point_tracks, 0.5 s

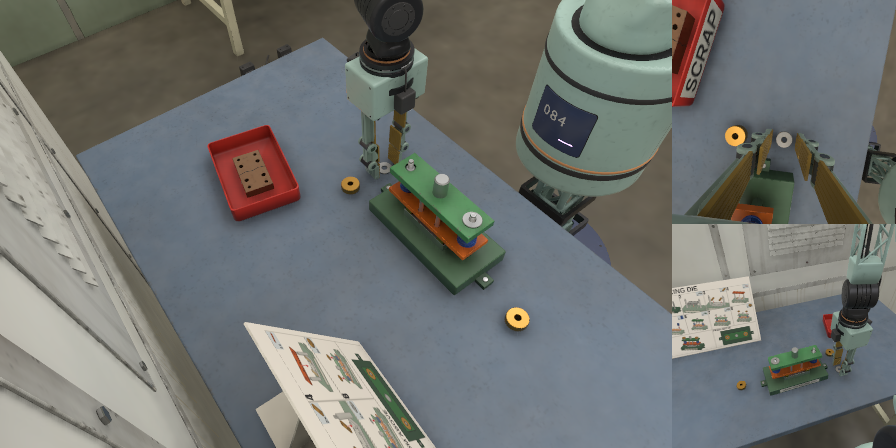R 98 -131 1030, 6 59 81, 81 -50 30, 46. Base. Camera 790, -6 -58 -81
0: (384.2, 114.0, 0.933)
1: (370.5, 166.3, 1.020)
2: (395.6, 151.4, 1.040)
base: (0.000, 0.000, 0.000)

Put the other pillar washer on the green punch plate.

0: (384.1, 115.9, 0.937)
1: (370.3, 167.8, 1.024)
2: (395.3, 153.1, 1.044)
